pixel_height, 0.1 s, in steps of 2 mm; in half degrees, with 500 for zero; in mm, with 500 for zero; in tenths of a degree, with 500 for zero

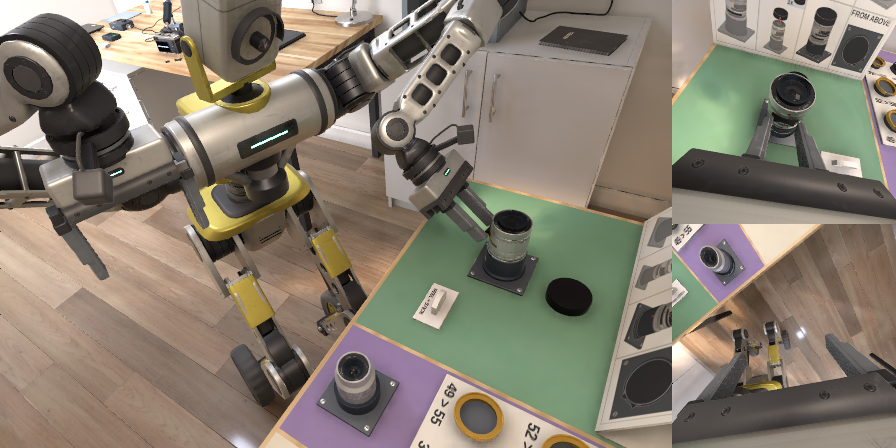R -251 321 357, 0 100 0, -81 0 -58, 110. L 179 497 520, 64 65 -42, -55 0 -84, 32. Base. Camera 1376, -8 66 74, 99 12 0

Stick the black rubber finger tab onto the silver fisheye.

R151240528 L483225439500500500499 B500500500
